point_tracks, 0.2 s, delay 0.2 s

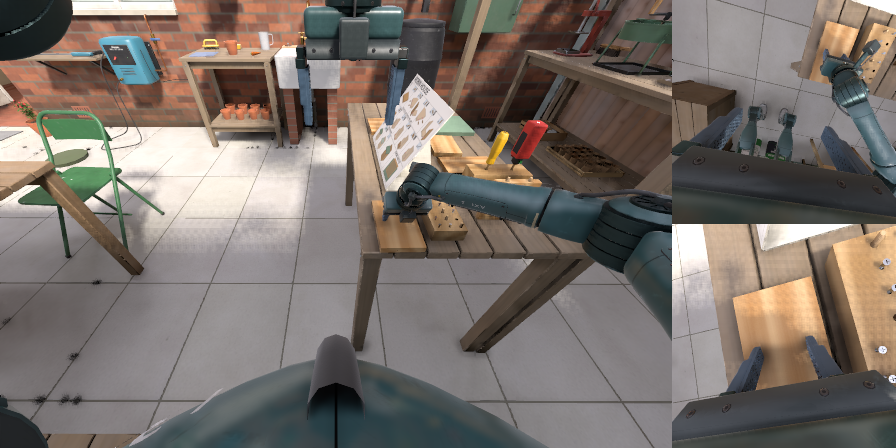R 176 -21 698, 0 32 95, 100 0 0, 60. L 20 -163 362, 0 72 69, 100 0 0, 110. Base. Head 0 44. Camera 502, 0 -72 -69
0: (408.1, 198.8, 0.584)
1: (382.4, 215.8, 0.698)
2: (410.0, 215.9, 0.697)
10: (352.0, 6.5, 0.279)
11: (391.6, 114.1, 0.362)
12: (304.7, 114.1, 0.362)
base: (0.000, 0.000, 0.000)
head: (0.000, 0.768)

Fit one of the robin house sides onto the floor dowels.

0: (409.5, 218.6, 0.565)
1: (383.0, 234.9, 0.677)
2: (411.5, 235.0, 0.677)
10: (352.7, 7.1, 0.281)
11: (391.8, 114.1, 0.364)
12: (305.4, 114.0, 0.364)
